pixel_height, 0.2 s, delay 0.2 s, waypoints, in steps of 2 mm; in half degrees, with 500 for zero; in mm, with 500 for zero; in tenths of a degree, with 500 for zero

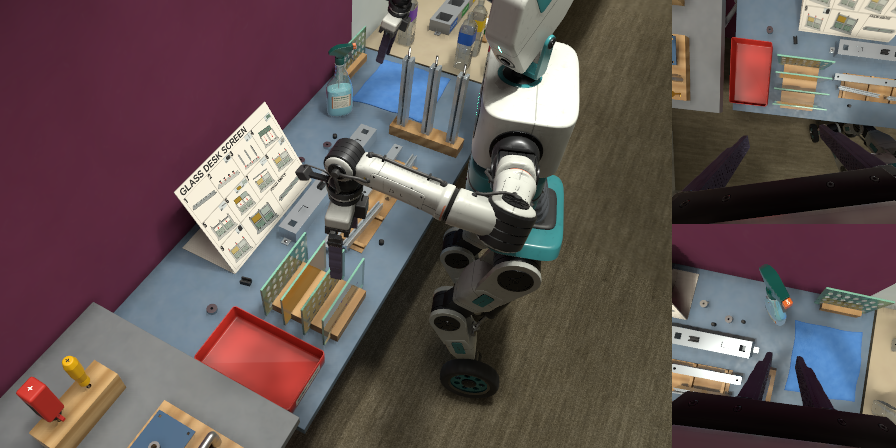R 145 1129 1649, -20 97 10, 44 0 90, 42. L 10 1001 766, 0 100 0, 25 0 97, 128. Base. Camera 2108, -1 77 64, 100 1 0

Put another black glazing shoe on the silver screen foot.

R411055481498501498500 L343247553500500500500 B500500500
